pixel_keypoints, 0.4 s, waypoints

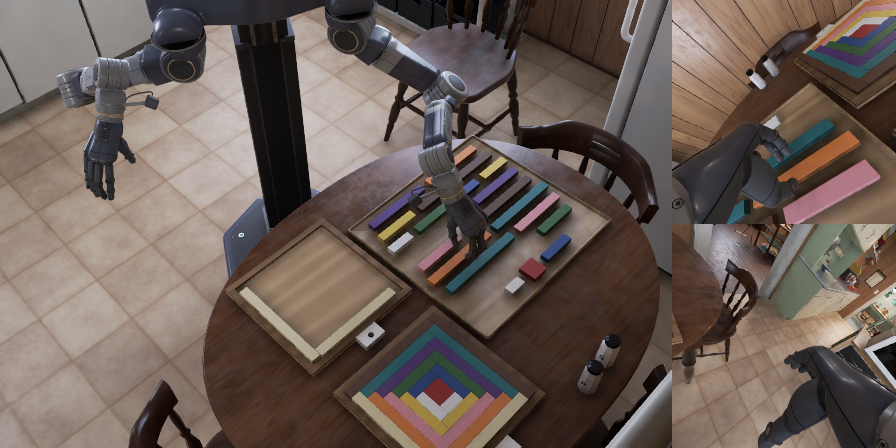R -498 -109 1657, 5 64 76, -28 74 -61, 96, tips 15 -12 123, 21 106 124, 4 106 125, -13 107 122, -28 104 102. L 307 56 1738, 5 65 76, -68 -53 50, 32, tips 15 -24 124, 24 -70 125, 6 -71 125, -10 -40 66, -21 -39 59. Base. Camera 1434, -5 -64 -76

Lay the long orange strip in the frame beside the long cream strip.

R270372500 L628492508614530508633550507t500500500i499500500m500500500r500500500l500500500 B500500500
